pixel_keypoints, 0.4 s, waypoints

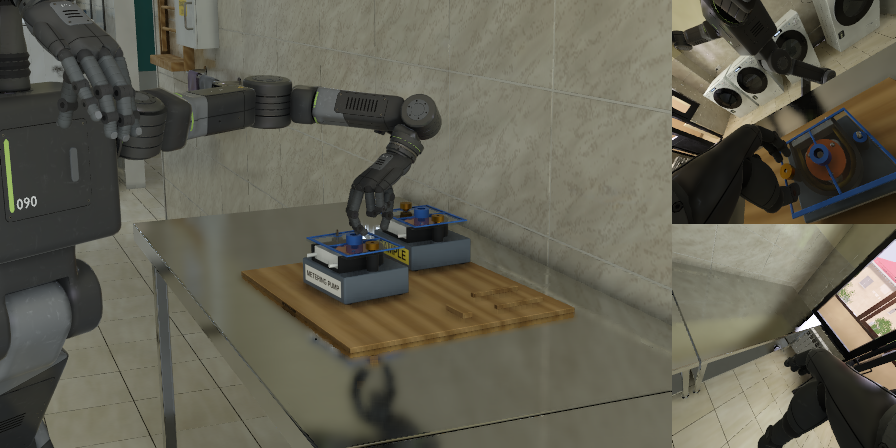R -269 -114 1198, 2 97 24, 77 14 -63, 96, tips 15 -12 123, 21 106 124, 4 106 125, -13 107 122, -28 104 102. L 68 3 1986, 2 97 23, 83 -15 54, 38, tips 16 -20 124, 24 -74 125, 6 -73 125, -10 -41 63, -22 -40 57. Camera 616, -2 -97 -23

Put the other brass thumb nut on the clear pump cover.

R253186500 L532398517540487523527497511t499500500i500499500m500500500r500500502l500500501
